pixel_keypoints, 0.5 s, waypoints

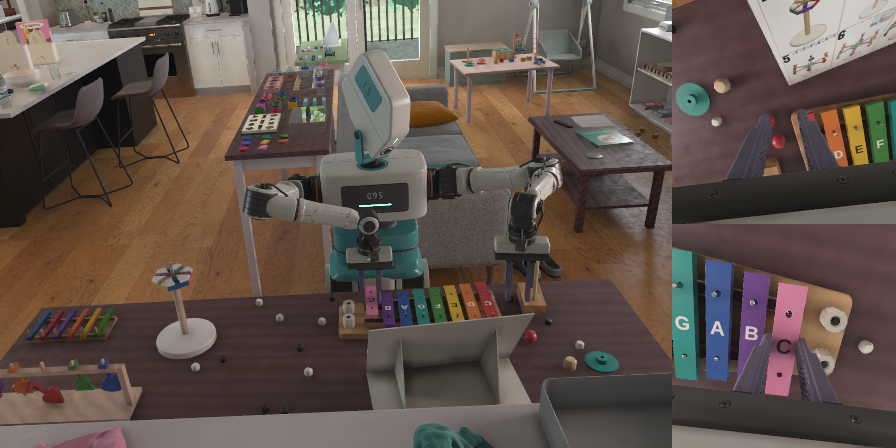R 105 223 1775, 7 89 45, -100 5 4, 32. L 474 187 1557, 7 89 44, -98 -1 18, 37. Base. Camera 1830, -7 -89 -45

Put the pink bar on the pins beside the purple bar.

R532564504537615504530615503 L682545500 B500500500
